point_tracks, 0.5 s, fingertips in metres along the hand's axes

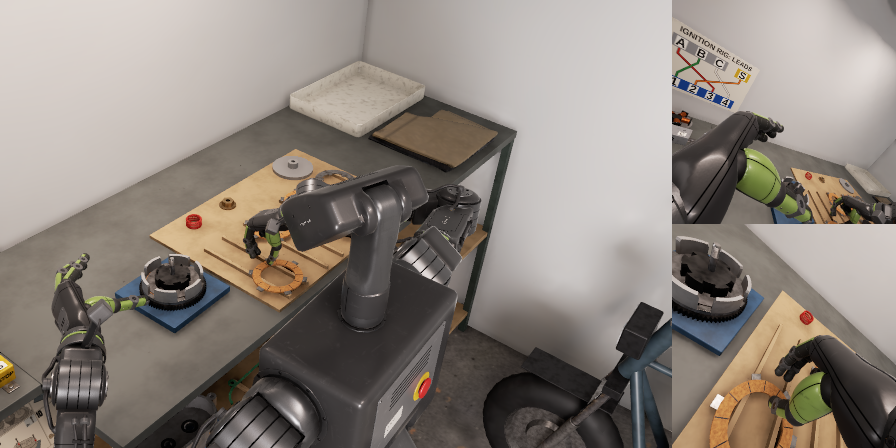R -161 69 1693, -11 80 59, -81 -41 42, 26, tips 15 26 124, 23 67 125, 6 67 125, -10 40 66, -21 39 60. L -351 90 1206, 37 -30 88, 84 51 -18, 96, tips 15 12 123, 21 -106 124, 4 -106 125, -13 -107 122, -28 -104 102. Base. Camera 1107, 9 -81 -58
0: (264.5, 210.1, 1.622)
1: (269.7, 259.1, 1.683)
2: (253.6, 250.0, 1.702)
3 thumb: (0.015, 0.026, 0.124)
4 index: (0.023, 0.067, 0.125)
5 middle: (0.006, 0.067, 0.125)
6 ring: (-0.010, 0.040, 0.066)
7 little: (-0.021, 0.039, 0.060)
10: (58.0, 311.1, 1.100)
11: (140.0, 299.9, 1.196)
12: (81.3, 261.2, 1.216)
13 thumb: (0.015, 0.012, 0.123)
14 index: (0.021, -0.106, 0.124)
15 middle: (0.004, -0.106, 0.125)
16 ring: (-0.013, -0.107, 0.122)
17 little: (-0.028, -0.104, 0.102)
base: (0.000, 0.000, 0.000)

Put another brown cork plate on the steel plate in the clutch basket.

0: (264.2, 221.2, 1.638)
1: (269.2, 269.2, 1.699)
2: (253.3, 260.0, 1.718)
3 thumb: (0.015, 0.026, 0.125)
10: (58.1, 311.0, 1.100)
11: (140.2, 299.8, 1.196)
12: (81.4, 261.1, 1.216)
